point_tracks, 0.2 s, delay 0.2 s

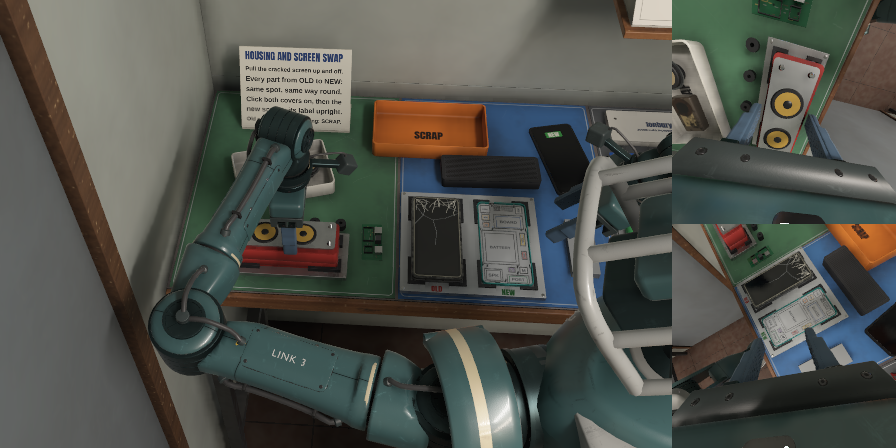R 327 -9 1134, -55 35 76, 36 -72 59, 57. L -68 8 1210, 0 62 78, -5 78 -62, 62. Base. Camera 1010, 0 -63 -77
0: (628.4, 184.5, 1.043)
1: (554.7, 236.0, 1.111)
2: (564.5, 198.1, 1.157)
10: (287.6, 176.2, 1.116)
11: (288.9, 249.1, 1.185)
12: (293.4, 207.6, 1.236)
base: (0.000, 0.000, 0.000)

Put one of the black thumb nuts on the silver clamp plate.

0: (628.4, 184.6, 1.043)
1: (554.7, 236.0, 1.111)
2: (564.5, 198.2, 1.157)
10: (291.0, 162.3, 1.111)
11: (296.3, 227.1, 1.190)
12: (293.4, 203.7, 1.220)
